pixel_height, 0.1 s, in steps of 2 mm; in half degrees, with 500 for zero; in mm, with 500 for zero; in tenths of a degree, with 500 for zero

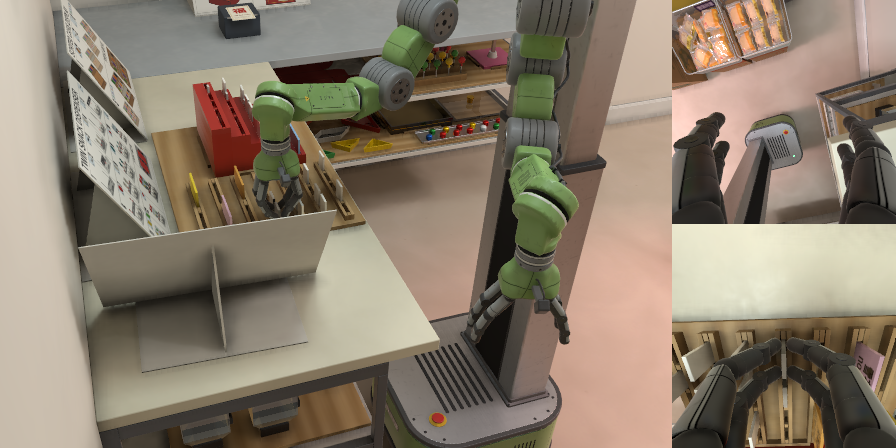R -111 954 1337, 0 100 0, -95 0 -31, 5, tips 18 -10 147, 18 11 146, -18 10 147, -18 -10 147. L 320 901 924, 0 100 0, -100 0 1, 126, tips 18 74 147, 18 -74 147, -18 -74 147, -18 74 147. Base. Camera 1872, 1 60 80, 100 -2 0

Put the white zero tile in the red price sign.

R277208459500500500495t500505500i500495500m500497500r500503500 L517328485500500500500 B500500500
